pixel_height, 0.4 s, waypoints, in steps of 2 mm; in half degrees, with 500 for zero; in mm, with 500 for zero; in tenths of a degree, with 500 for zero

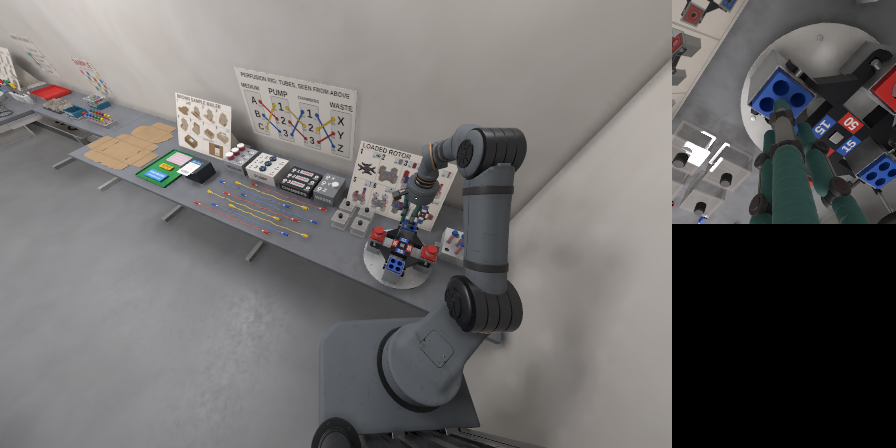R 283 690 547, -2 100 -2, 84 0 -55, 26. Base. Camera 1631, 0 79 61, 100 0 0

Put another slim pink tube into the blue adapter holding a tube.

R414212496
